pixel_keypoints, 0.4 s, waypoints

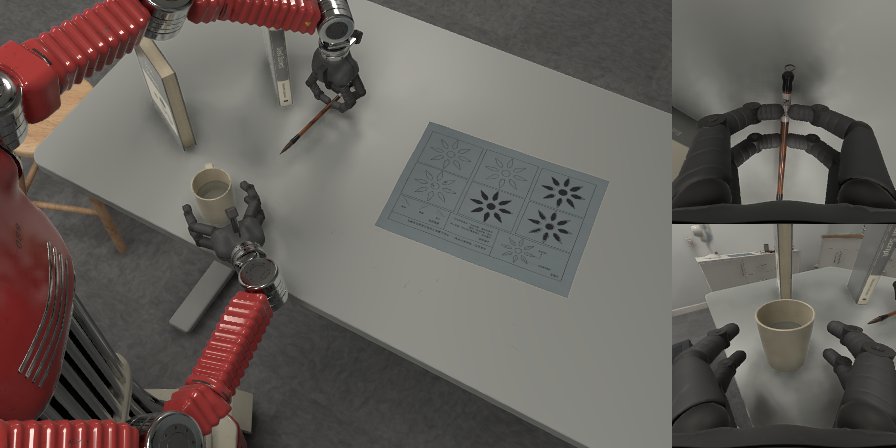R -220 -35 1514, -41 -59 69, 90 -39 21, 98, tips 18 -58 146, 18 56 146, -18 56 146, -18 -56 146. L 1 -261 1704, 3 53 84, 81 49 -34, 3, tips 18 11 129, 18 -8 129, -18 -9 129, -18 10 129. Camera 1319, -3 -53 -84

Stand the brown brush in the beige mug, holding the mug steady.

R398513520353473521404442518t500505500i500491500m500491500r500509500 L502245474501310476493306473t500496497i500508495m500508495r500492495
